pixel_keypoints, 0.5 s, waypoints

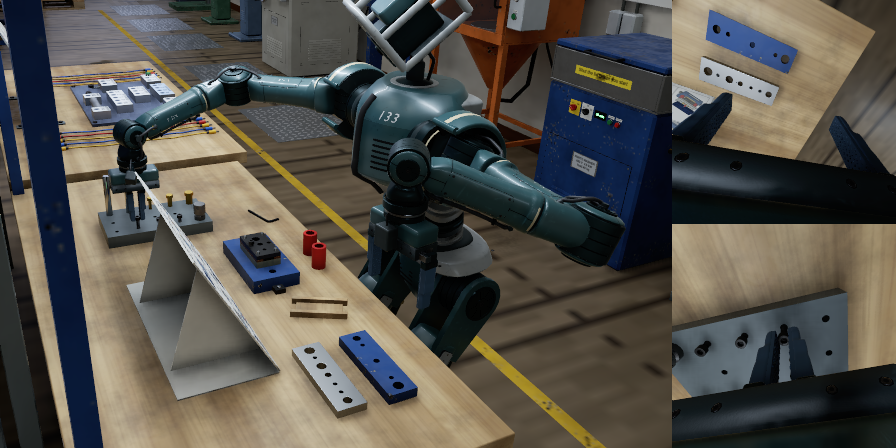R -489 -22 1716, -4 90 43, -90 16 -41, 12. L 100 96 1124, -4 90 44, 59 37 -72, 110. Base. Camera 809, 4 -90 -43

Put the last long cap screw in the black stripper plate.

R302395487310464486302466489 L565486500587613499535561500 B500500500
